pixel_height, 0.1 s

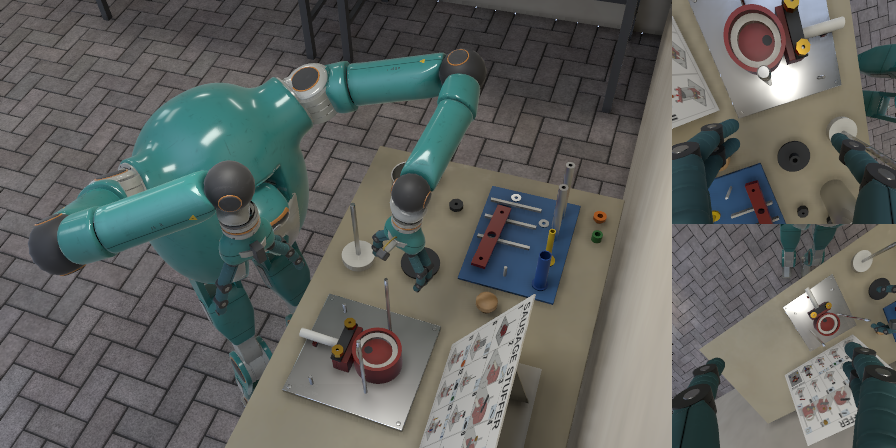R -226 1013 723, 0 100 0, 79 0 61, 126, tips 0 -75 146, 12 74 147, -12 74 147. L 8 1286 936, -12 99 1, -73 -10 68, 101, tips 0 61 146, 12 -57 147, -12 -57 147. Base. Camera 1463, -7 77 63, 100 10 0

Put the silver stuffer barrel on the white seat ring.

R257281450500500500500 L412250173500486503491t500495500i500503500m500503500 B500500500
